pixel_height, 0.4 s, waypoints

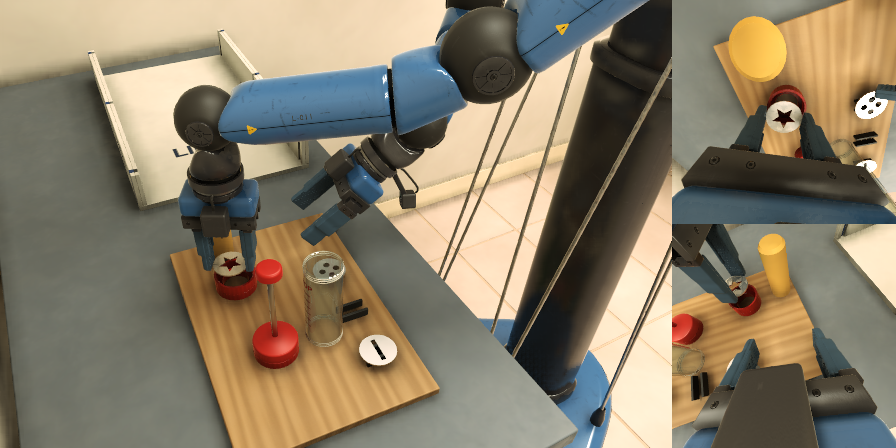R -41 577 699, -74 65 -16, -21 0 98, 78. L -147 571 599, 1 100 -1, 100 -1 -3, 48. Base. Camera 642, 0 65 76, 100 -1 0

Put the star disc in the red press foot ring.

R306216065 L230256068501502500494 B500500500
